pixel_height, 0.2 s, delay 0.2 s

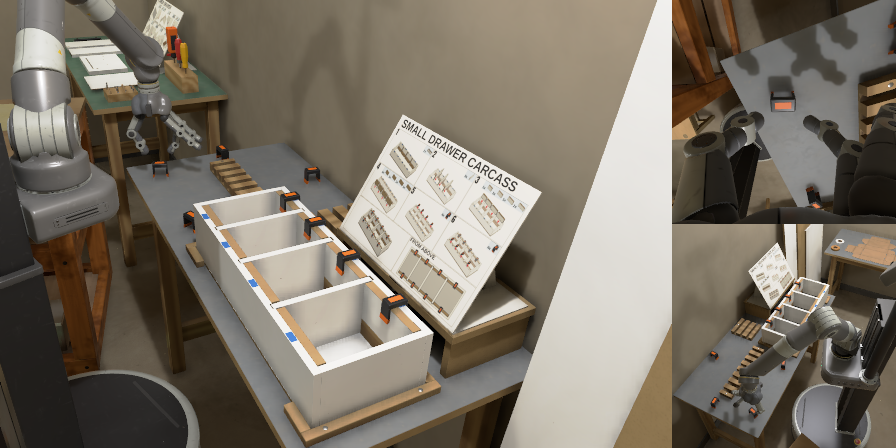R -505 738 1694, 3 100 0, 99 -3 14, 53, tips 0 -40 176, 30 122 159, 0 37 178, -30 123 159. Base. Camera 835, 2 50 87, 100 -5 0

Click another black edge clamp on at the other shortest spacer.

R156146095501498500501t500500500i500503497m500500500r500502498 B500500500
